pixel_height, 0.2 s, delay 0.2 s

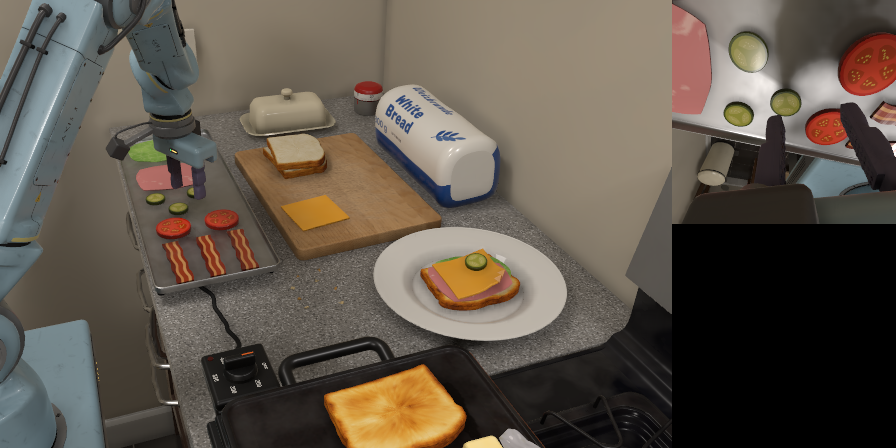R -245 557 1030, 0 100 1, 77 0 -63, 43. Base. Camera 626, 1 52 85, 100 -1 0

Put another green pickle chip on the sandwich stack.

R168189048500501500500 B500500500
